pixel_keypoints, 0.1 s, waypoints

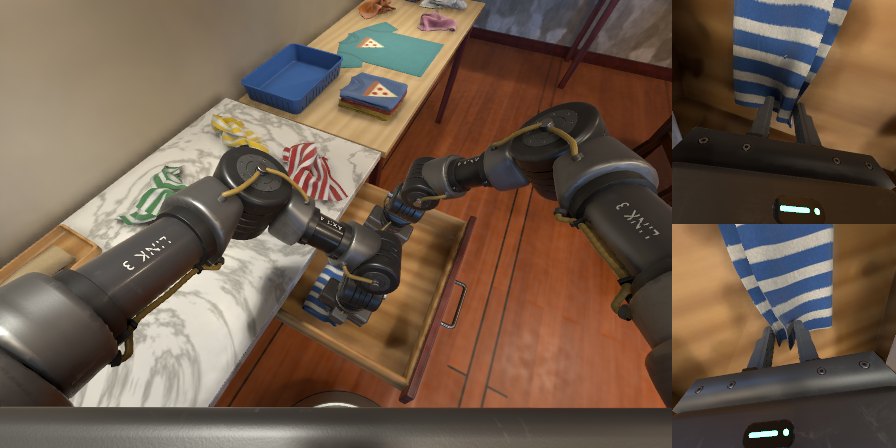R 109 50 851, -23 46 86, -85 -53 6, 29. L -1 211 737, -23 46 86, 85 53 -6, 29. Base. Head 0 54. Camera 1463, 0 -58 -81

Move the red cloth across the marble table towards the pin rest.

R557496498548535498531518499 L515612498510640498491622498 B500500500 E501500
